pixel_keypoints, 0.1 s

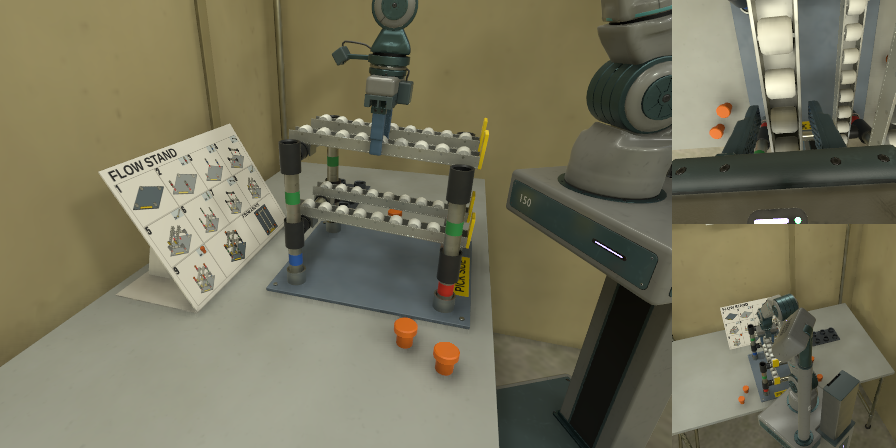R 80 -147 736, -6 89 45, 30 -41 86, 50. Base. Camera 1227, 0 -90 -43

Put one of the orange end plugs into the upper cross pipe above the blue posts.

R553240467541355468548343471 B500500500
